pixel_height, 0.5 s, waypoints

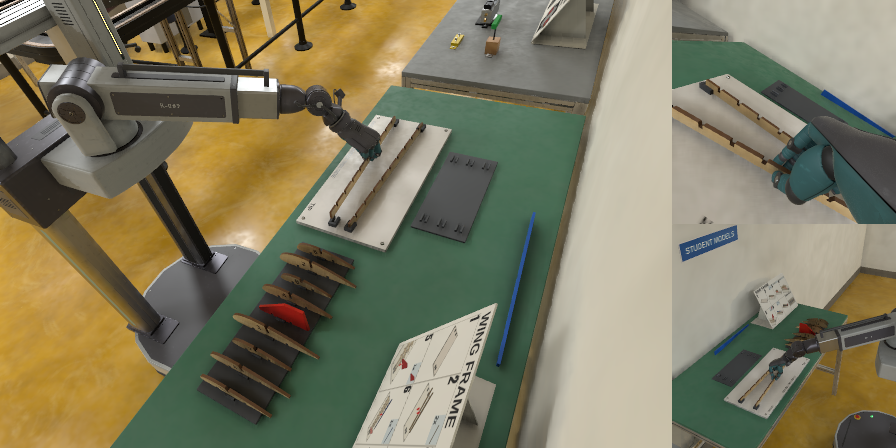R 9 761 954, 9 98 18, 90 0 -43, 2, tips 15 39 122, 23 55 121, 6 55 122, -8 29 64, -17 31 57. Base. Camera 794, -9 74 67, 99 12 0

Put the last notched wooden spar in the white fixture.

R370154029500500500498t501511496i499496499m500495498r499500498l501500501 B500500500
